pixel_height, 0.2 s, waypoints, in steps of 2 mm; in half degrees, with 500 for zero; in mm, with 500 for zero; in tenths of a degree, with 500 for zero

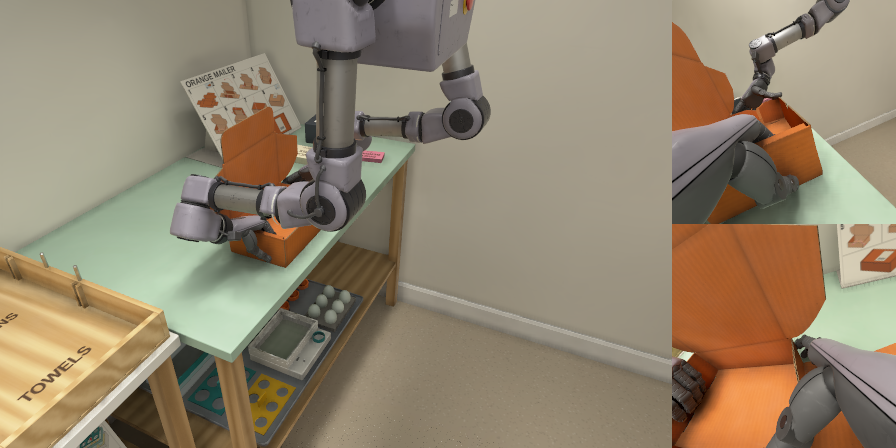R -92 638 1132, -24 60 -76, -83 28 48, 96, tips 16 -38 106, 29 132 104, 5 133 105, -19 133 102, -45 127 79. L -162 664 924, 40 91 8, -41 25 -87, 5, tips 18 -34 124, 21 -54 122, 5 -54 122, -11 -53 121, -30 -58 109. Base. Camera 1430, 0 53 84, 100 1 0

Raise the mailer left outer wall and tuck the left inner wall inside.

R306201392501499503500t486513507i499491506m500500500r500500500l499501496 L273259374493496488495t501470487i499507497m500501500r500499500l500501500 B500500500
